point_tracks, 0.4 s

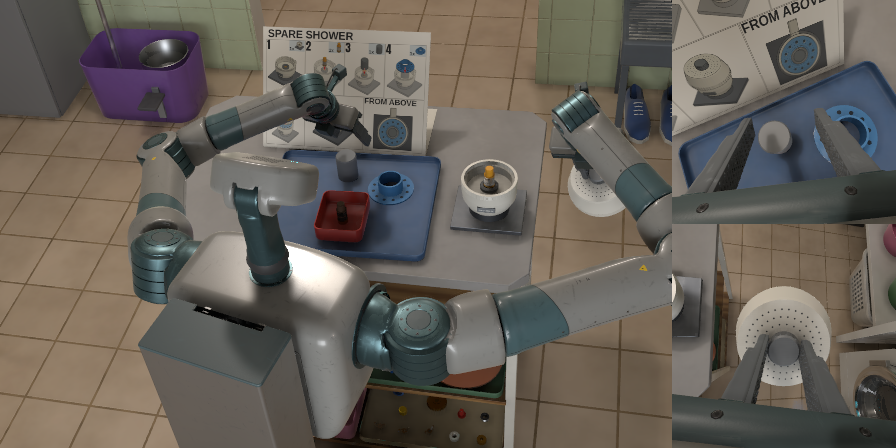R 521 -103 1887, 38 33 86, 90 7 -43, 37. L 35 -206 2223, 34 26 90, 87 27 -41, 72. Base. Camera 1537, -11 -71 -70
0: (587.7, 146.8, 1.784)
1: (582.4, 170.5, 1.899)
2: (611.5, 171.8, 1.875)
10: (332.3, 116.5, 2.115)
11: (367.5, 139.4, 2.204)
12: (332.9, 130.5, 2.242)
base: (0.000, 0.000, 0.000)

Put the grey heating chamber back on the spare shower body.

0: (587.8, 146.8, 1.784)
1: (584.9, 170.5, 1.897)
2: (609.1, 171.6, 1.877)
10: (326.7, 125.5, 2.143)
11: (360.8, 146.8, 2.236)
12: (325.9, 139.1, 2.270)
